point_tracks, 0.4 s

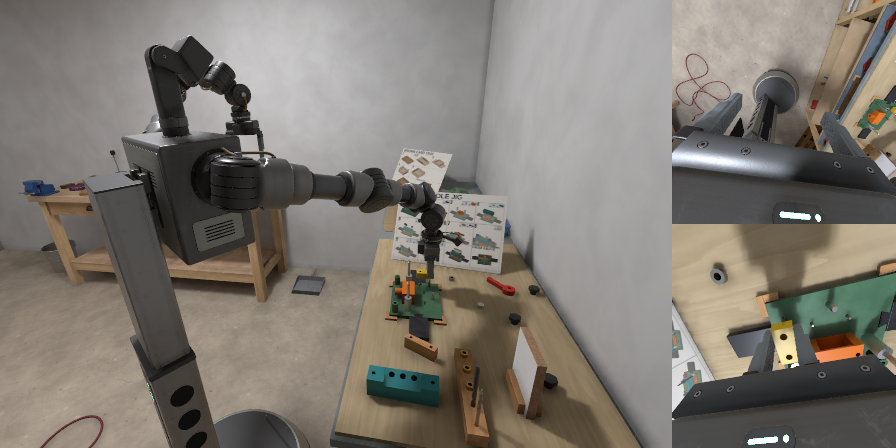R 328 169 1155, 5 92 38, -21 38 -90, 27. L -334 -261 1240, 6 93 38, 97 4 -24, 110. Base. Camera 691, -5 -93 -37
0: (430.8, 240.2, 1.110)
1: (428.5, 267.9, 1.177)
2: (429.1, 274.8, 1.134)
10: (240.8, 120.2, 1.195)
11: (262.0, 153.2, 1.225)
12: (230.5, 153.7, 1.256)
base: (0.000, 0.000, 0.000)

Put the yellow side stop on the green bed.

0: (430.3, 243.0, 1.114)
1: (428.3, 272.3, 1.169)
2: (428.5, 275.3, 1.151)
10: (240.7, 120.2, 1.195)
11: (261.9, 153.2, 1.225)
12: (230.5, 153.7, 1.256)
